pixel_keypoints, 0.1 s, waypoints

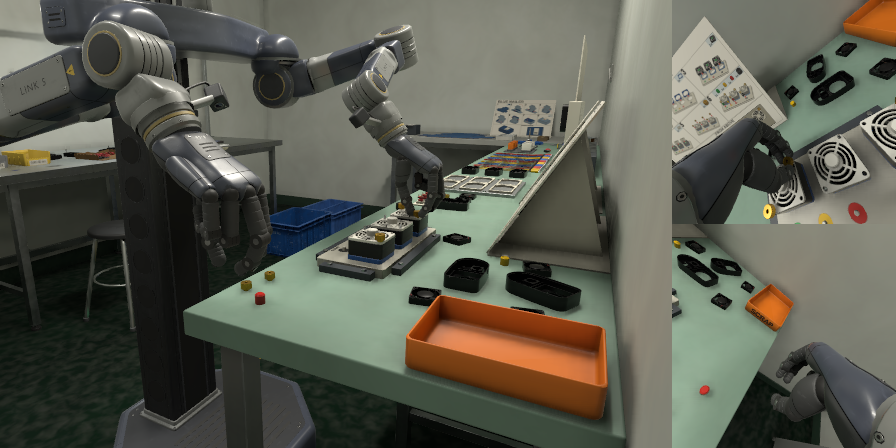R -113 36 511, 0 96 26, 88 13 -46, 23, tips 15 28 125, 23 66 126, 6 66 125, -10 40 66, -21 39 59. L 152 -28 875, 0 96 27, -91 -11 39, 7, tips 14 -36 124, 23 -59 125, 6 -57 124, -10 -40 60, -21 -40 54. Base. Camera 267, 0 -97 -26

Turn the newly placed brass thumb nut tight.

R390385499383545497411553501t500500500i500500500m500500500r500500500l500500500 L583379501576474503584478496t503488496i499507498m500504498r500499497l500499497 B500500500
